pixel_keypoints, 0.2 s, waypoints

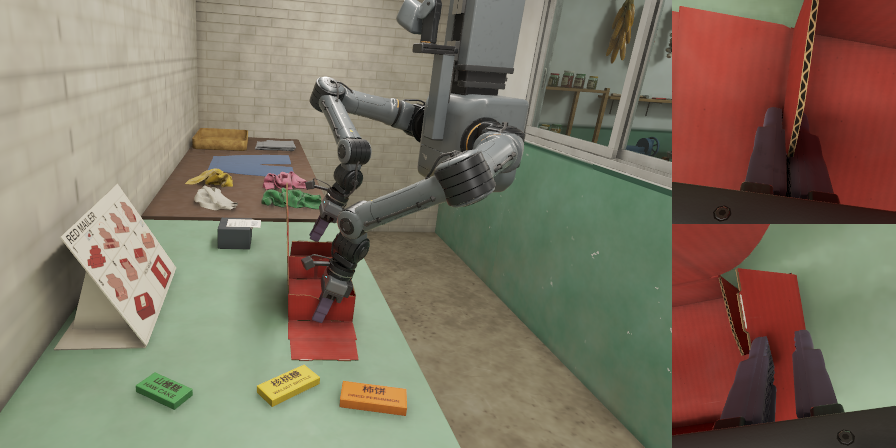R -63 35 1475, -48 84 25, -9 -33 94, 19. L -45 234 1234, -40 87 27, -7 -33 94, 6. Base. Camera 643, 7 -94 -32

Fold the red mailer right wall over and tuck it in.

R498469492480525481478512502 L500579503482635501482640507 B500500500
